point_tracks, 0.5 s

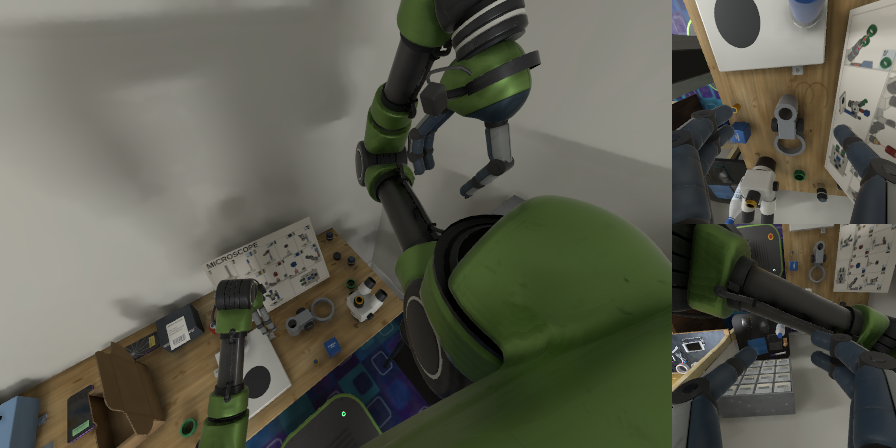R 158 -72 337, 0 68 73, -59 -59 55, 55, tips 0 -37 145, 12 35 147, -12 35 147. L -226 287 754, 18 72 67, -42 -57 71, 104, tips 0 61 145, 12 -59 146, -12 -60 147. Base. Camera 1707, 0 -68 -73
0: (483.3, 78.6, 0.249)
1: (468.4, 186.3, 0.316)
2: (423.9, 161.4, 0.357)
3: (0.000, -0.037, 0.145)
4: (0.012, 0.035, 0.147)
5: (-0.012, 0.035, 0.147)
10: (249.2, 292.9, 0.674)
11: (261.3, 297.0, 0.798)
12: (269.1, 329.2, 0.711)
13: (0.000, 0.061, 0.145)
14: (0.012, -0.059, 0.146)
15: (-0.012, -0.060, 0.147)
base: (0.000, 0.000, 0.000)

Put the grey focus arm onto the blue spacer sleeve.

0: (482.4, 78.5, 0.249)
1: (467.8, 186.2, 0.316)
2: (423.3, 161.3, 0.358)
4: (0.012, 0.036, 0.147)
5: (-0.012, 0.036, 0.147)
10: (295.2, 287.2, 0.772)
11: (290.4, 296.4, 0.884)
12: (306.7, 321.6, 0.804)
14: (0.012, -0.060, 0.146)
